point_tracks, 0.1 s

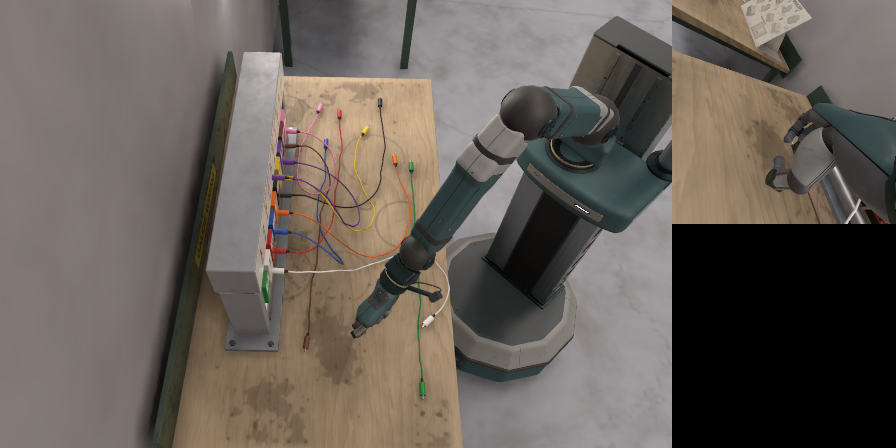R 77 239 1324, -8 54 84, -77 50 -40, 15, tips 17 26 106, 17 68 108, 6 44 74. Base. Camera 1340, 0 -54 -84
0: (375.3, 304.2, 1.224)
1: (373.7, 322.0, 1.331)
2: (362.4, 330.5, 1.317)
3: (0.017, 0.026, 0.106)
4: (0.017, 0.068, 0.108)
5: (0.006, 0.044, 0.074)
base: (0.000, 0.000, 0.000)

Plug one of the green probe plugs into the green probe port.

0: (385.9, 308.8, 1.229)
1: (386.6, 331.9, 1.329)
2: (374.4, 339.2, 1.316)
